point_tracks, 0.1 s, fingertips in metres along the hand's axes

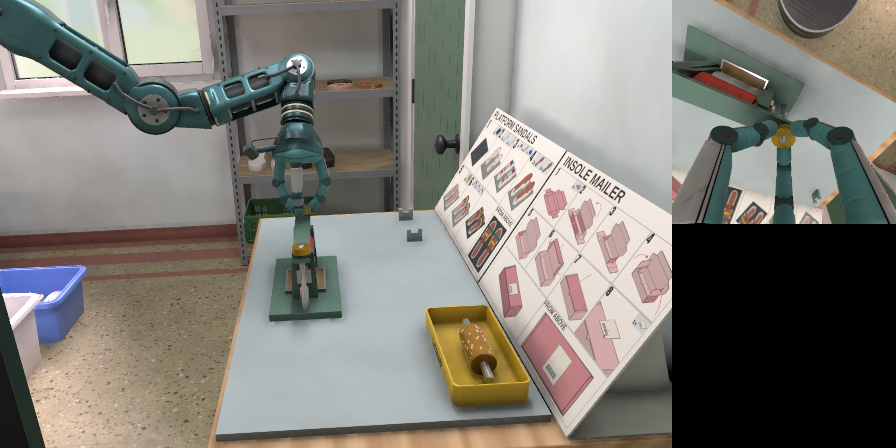R -66 -33 1106, 3 93 36, 3 -36 93, 21, tips 0 -17 151, 15 9 151, -19 11 152. Base. Camera 1413, -4 -93 -37
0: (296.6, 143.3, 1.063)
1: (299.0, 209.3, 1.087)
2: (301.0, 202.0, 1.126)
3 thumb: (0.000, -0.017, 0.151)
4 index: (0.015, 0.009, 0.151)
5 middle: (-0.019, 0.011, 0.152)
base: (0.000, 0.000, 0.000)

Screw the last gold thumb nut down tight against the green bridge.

0: (298.0, 142.8, 1.064)
1: (300.4, 208.6, 1.089)
2: (302.6, 201.6, 1.125)
3 thumb: (0.000, -0.018, 0.151)
4 index: (0.016, 0.008, 0.151)
5 middle: (-0.020, 0.011, 0.153)
